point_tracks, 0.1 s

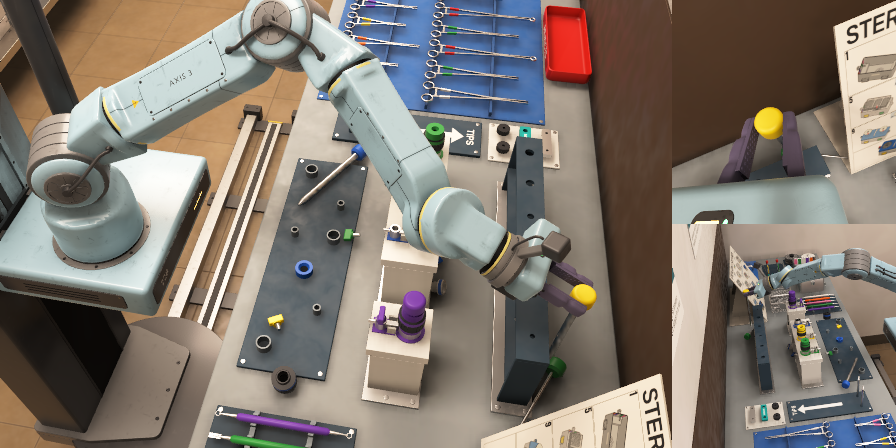R 296 99 805, 85 53 1, -43 70 -57, 28. Base. Camera 917, 0 -63 -77
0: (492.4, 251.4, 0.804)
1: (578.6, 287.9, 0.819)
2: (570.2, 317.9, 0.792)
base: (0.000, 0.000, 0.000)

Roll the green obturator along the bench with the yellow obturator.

0: (489.8, 260.1, 0.818)
1: (572.2, 304.2, 0.825)
2: (568.7, 316.6, 0.814)
